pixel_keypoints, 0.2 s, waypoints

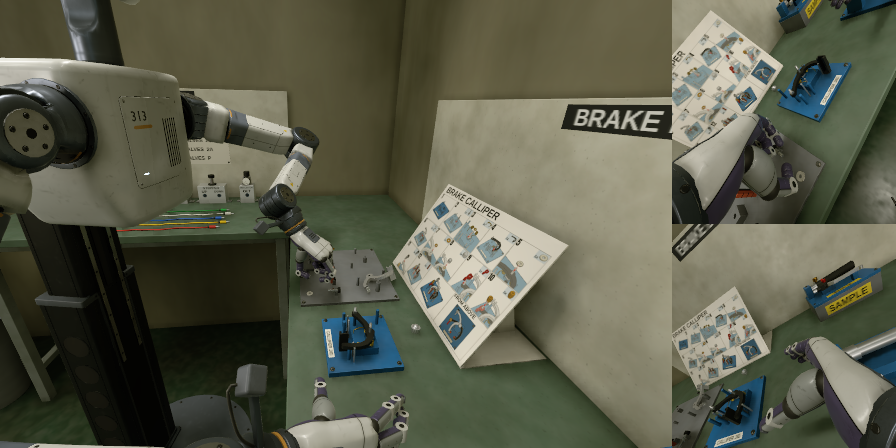R 32 247 432, 24 1 97, 96 12 -24, 96, tips 15 -12 123, 21 106 124, 4 106 125, -13 107 122, -28 104 102. L -53 146 761, 0 92 39, -93 -15 34, 15, tips 17 -25 106, 17 -66 108, 6 -44 74, -10 -40 66, -21 -39 59. Base. Camera 474, 2 -93 -37

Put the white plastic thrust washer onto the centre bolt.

R502844500i500500500r500500500 L474522532470582527480586531t501497500i500502500m500500499r500500499l500500500 B500500500
